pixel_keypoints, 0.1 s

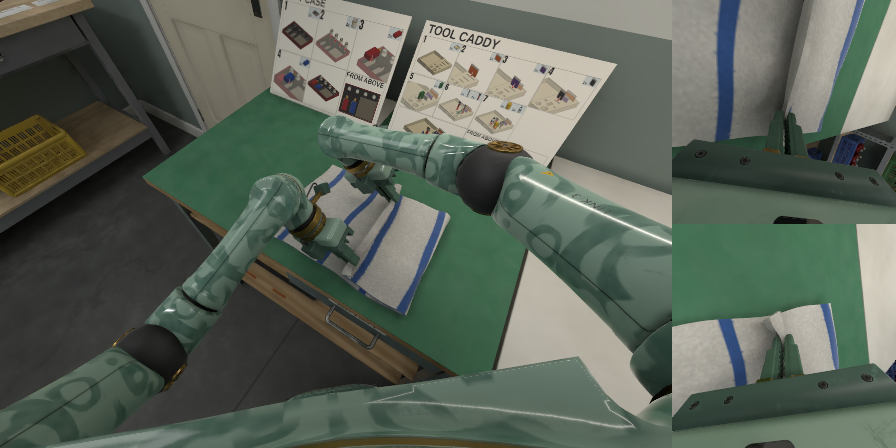R 137 -66 654, 63 50 59, 68 3 -74, 4. L 32 73 565, 61 55 57, 67 2 -74, 4. Base. Head -8 56. Camera 1344, 0 -56 -83

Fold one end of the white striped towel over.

R525414508551460502557459510 L476505510516551511510550503 E501500
